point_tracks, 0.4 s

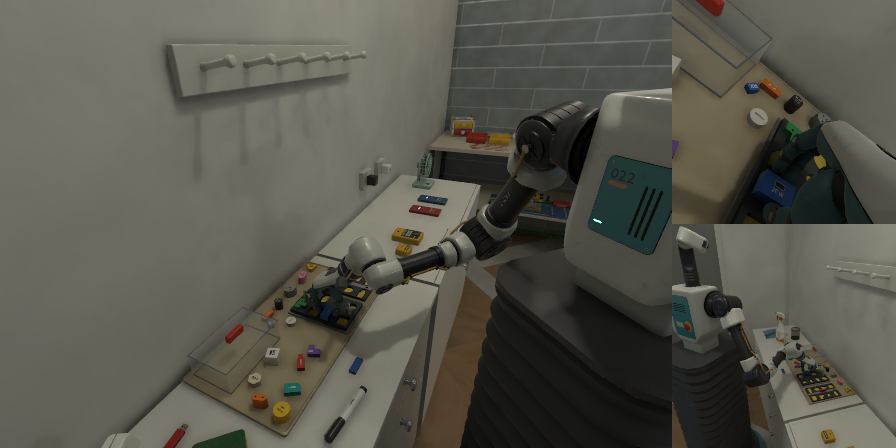R -24 232 930, 2 90 45, -89 -18 41, 30, tips 14 24 125, 24 70 126, 6 69 126, -10 42 59, -21 40 54. Base. Camera 1487, -3 -89 -45
0: (325.0, 271.5, 0.877)
1: (334.5, 310.8, 0.920)
2: (318.3, 305.5, 0.940)
3: (0.014, 0.024, 0.125)
4: (0.024, 0.070, 0.126)
5: (0.006, 0.069, 0.126)
6: (-0.010, 0.042, 0.059)
7: (-0.021, 0.040, 0.054)
base: (0.000, 0.000, 0.000)

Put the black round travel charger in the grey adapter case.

0: (315.5, 258.1, 0.871)
1: (324.4, 299.0, 0.911)
2: (310.4, 292.4, 0.937)
3: (0.014, 0.025, 0.125)
4: (0.024, 0.068, 0.126)
5: (0.006, 0.068, 0.126)
6: (-0.010, 0.039, 0.065)
7: (-0.021, 0.040, 0.057)
